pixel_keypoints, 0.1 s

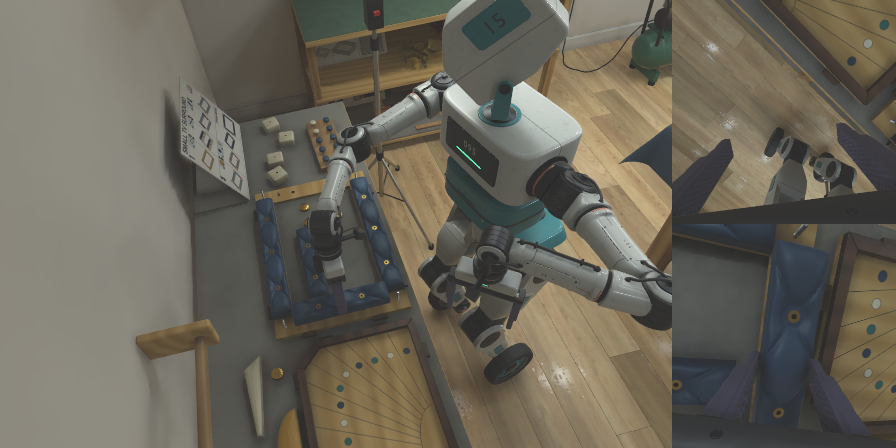R 10 204 1357, 16 80 59, 18 56 -81, 59. L 335 206 1178, 10 64 76, -89 -28 35, 128. Base. Camera 1242, -10 -64 -76

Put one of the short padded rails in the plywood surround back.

R497569509501605505506631511 L648588500611614500673646500 B500500500
